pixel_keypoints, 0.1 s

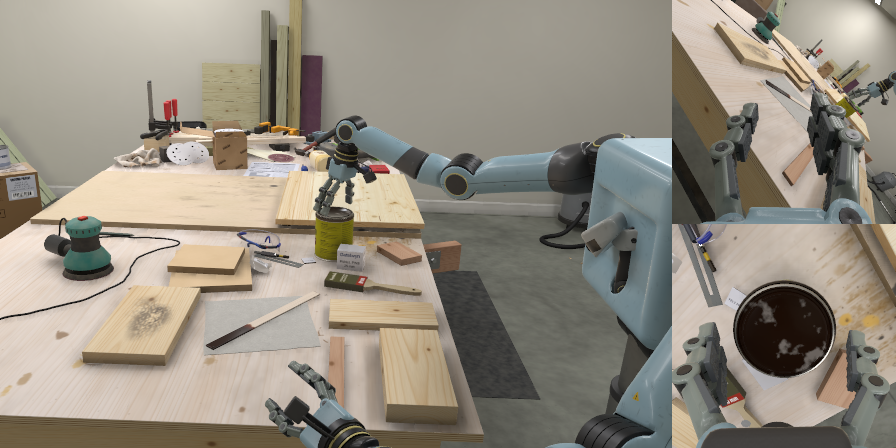R -4 -44 1692, -19 88 43, 61 -24 76, 104. L -72 243 896, -56 -28 78, 65 -73 20, 50. Camera 660, 3 -94 -33

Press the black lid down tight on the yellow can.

R504411501482477501509464501 L495810500465719500436770501
